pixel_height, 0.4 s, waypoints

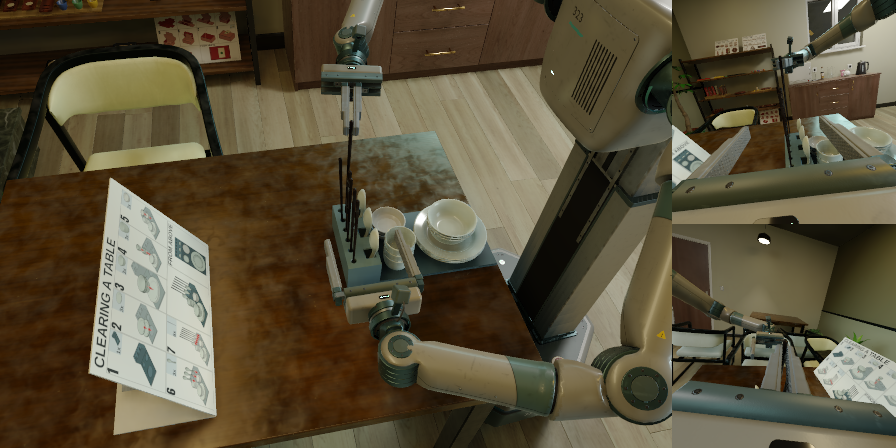R 42 697 825, -2 8 -100, -100 -1 2, 8. L 68 816 625, -19 10 98, 98 0 19, 128. Base. Camera 1039, 1 77 64, 100 -2 0

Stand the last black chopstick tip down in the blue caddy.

R342124336502476500492 L363242224500500500501 B500500500
